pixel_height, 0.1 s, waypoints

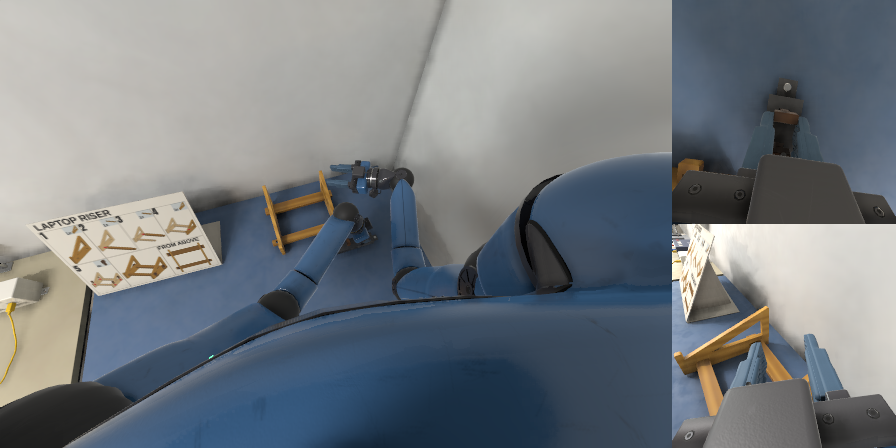R -11 625 510, -94 21 25, 20 -25 95, 42. L 109 804 369, 35 93 12, 32 0 -95, 23. Base. Camera 851, 0 89 46, 100 0 0

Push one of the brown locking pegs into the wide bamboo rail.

R332175226499499501500 L365232078500499501478 B500500500
